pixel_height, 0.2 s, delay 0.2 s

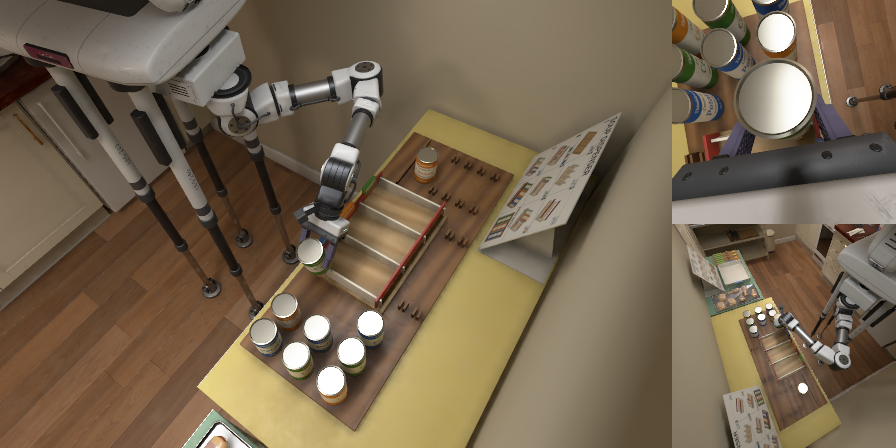R -111 925 523, -30 85 -44, -82 0 58, 65. Base. Camera 1093, -5 83 55, 100 6 0

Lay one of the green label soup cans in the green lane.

R333235168528500480490
